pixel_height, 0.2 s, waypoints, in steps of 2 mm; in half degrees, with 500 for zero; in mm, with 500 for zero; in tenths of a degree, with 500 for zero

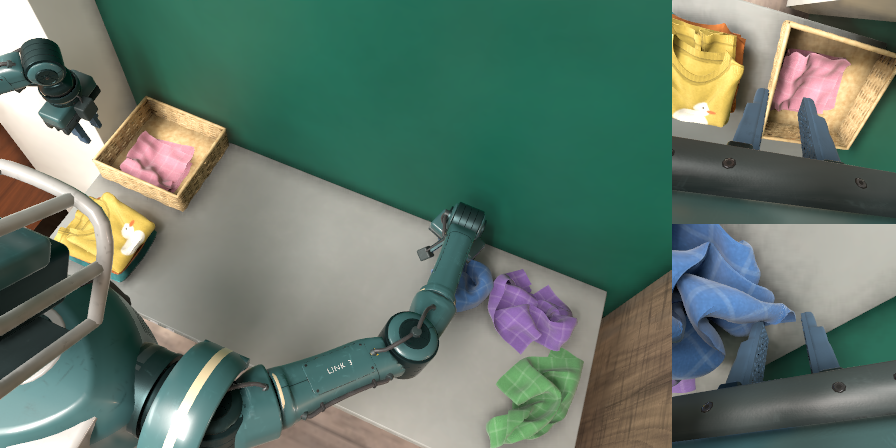R 308 1099 553, 10 97 23, -71 -9 69, 33. L -459 910 706, 1 99 10, 38 -10 92, 30. Base. Camera 1911, 4 88 48, 100 -5 0

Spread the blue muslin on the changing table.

R448248399500498499492 L089129500 B500500500
